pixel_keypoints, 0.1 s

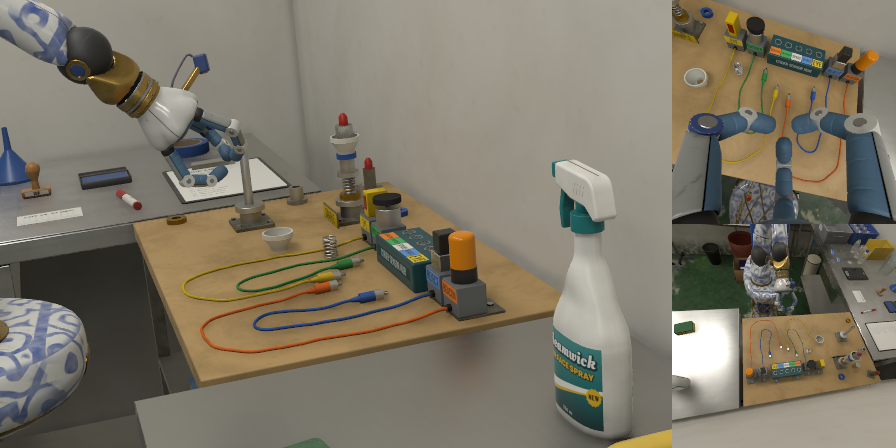R -145 -84 1525, 73 54 42, 16 47 -87, 19, tips 0 -18 132, 15 9 132, -15 9 132. Base. Camera 535, -9 -96 -28

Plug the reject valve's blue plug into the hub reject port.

R331335496401395494401419493t500500500i500500500m500500500 B500500500
